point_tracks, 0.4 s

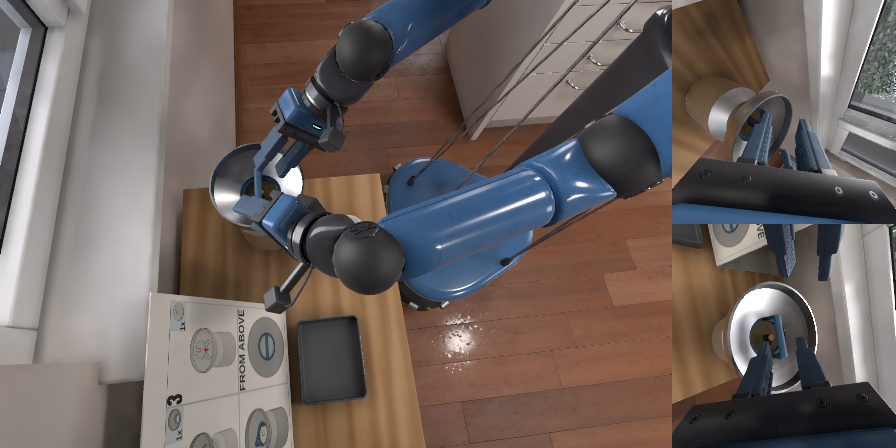R -105 -98 594, -64 59 50, -70 -17 -70, 32. L -122 -15 533, -70 -23 68, -46 -58 -67, 32. Base. Camera 751, 4 -34 -94
0: (315.8, 108.7, 0.533)
1: (283.7, 167.5, 0.612)
2: (257.7, 158.6, 0.575)
10: (304.5, 233.2, 0.452)
11: (240.8, 202.0, 0.516)
12: (262.5, 223.2, 0.551)
base: (0.000, 0.000, 0.000)

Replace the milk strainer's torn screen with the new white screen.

0: (300.5, 131.4, 0.561)
1: (271.7, 184.8, 0.639)
2: (246.2, 177.4, 0.603)
10: (296.1, 234.1, 0.478)
11: (236.5, 204.3, 0.541)
12: (257.5, 224.4, 0.576)
